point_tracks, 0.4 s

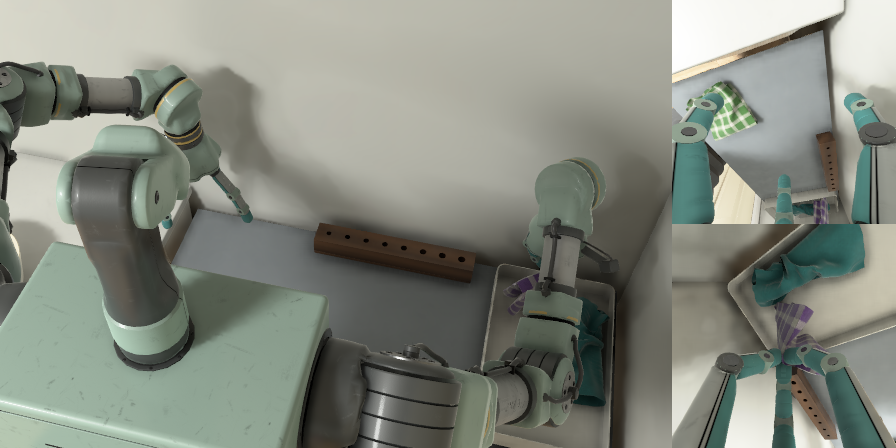R 351 73 1319, 10 52 85, -95 30 -6, 1, tips 0 -10 143, 8 3 143, -7 3 142. L -222 -39 1406, 13 66 74, 2 -74 67, 142, tips 0 81 147, 70 -40 146, -70 -40 147. Camera 1205, 0 -65 -76
0: (558.2, 230.2, 1.217)
1: (554.8, 265.5, 1.319)
2: (542.5, 269.4, 1.318)
3: (0.000, -0.010, 0.143)
4: (0.008, 0.003, 0.143)
5: (-0.007, 0.003, 0.142)
10: (190.4, 150.5, 1.318)
11: (214.1, 168.2, 1.460)
12: (202.3, 235.5, 1.352)
13: (0.000, 0.081, 0.147)
14: (0.070, -0.040, 0.146)
15: (-0.070, -0.040, 0.147)

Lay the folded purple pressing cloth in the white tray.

0: (554.1, 247.8, 1.226)
1: (554.5, 280.3, 1.329)
2: (535.4, 286.5, 1.326)
3: (0.000, 0.009, 0.131)
4: (-0.015, -0.008, 0.124)
5: (0.015, -0.009, 0.124)
10: (190.3, 150.5, 1.318)
11: (214.1, 168.2, 1.460)
12: (202.3, 235.5, 1.352)
14: (0.069, -0.040, 0.147)
